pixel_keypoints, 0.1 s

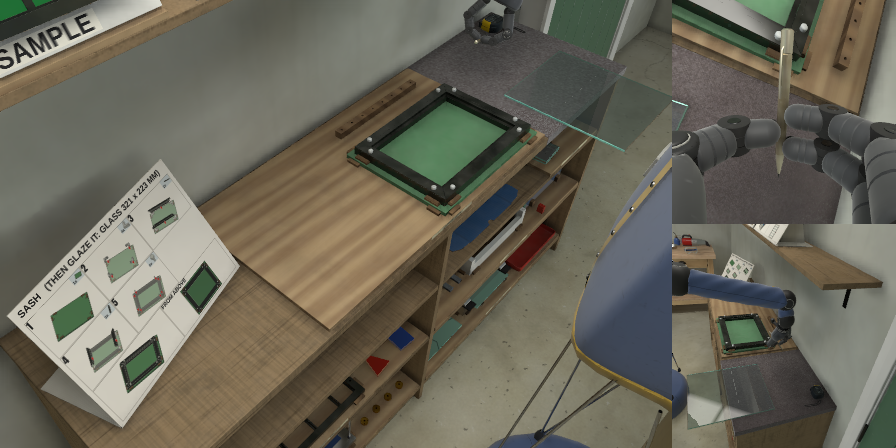R 403 -520 1850, -42 81 40, -86 -50 11, 2, tips 0 -15 159, 15 10 160, -15 10 160. Base. Camera 1124, 0 -69 -73

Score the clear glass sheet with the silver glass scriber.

R658166500635225496632222497t500508495i500493496m500494497 B500500500
